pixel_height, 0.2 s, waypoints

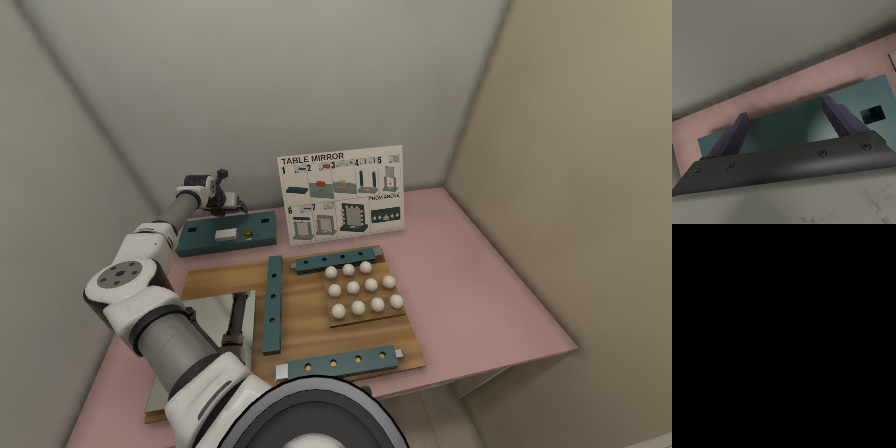R -380 586 667, -5 84 54, 100 3 6, 100. Base. Head -12 44. Camera 663, 0 70 71, 100 0 0

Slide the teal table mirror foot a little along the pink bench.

R227208073503486499500 B501500500
